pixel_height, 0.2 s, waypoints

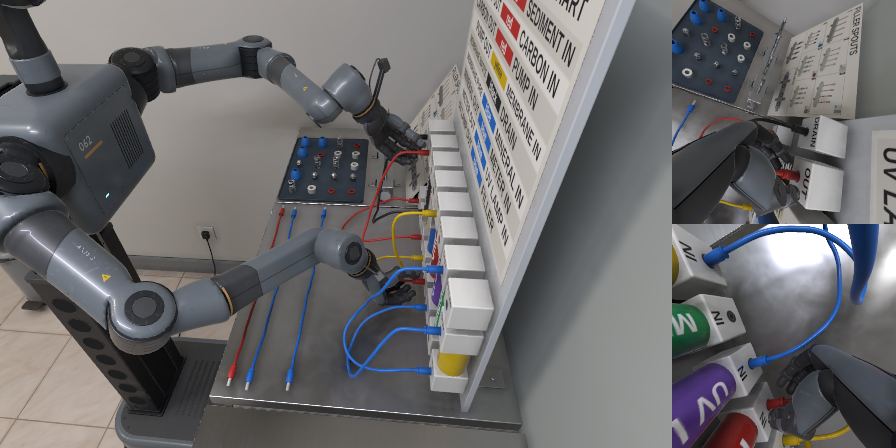R 142 712 592, 87 29 39, -23 96 -18, 30, tips 17 23 123, 26 70 125, 6 70 124, -15 69 121. L 169 507 825, 84 40 -36, 11 -78 -62, 31, tips 17 -23 124, 26 -70 125, 6 -71 125, -15 -70 121. Base. Camera 791, -2 67 74, 100 3 0

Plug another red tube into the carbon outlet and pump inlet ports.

R402288086500498496499t500500500i500500500r500500500 L407136298500498500498t500499499i500500500m500501500r500499500 B500500500
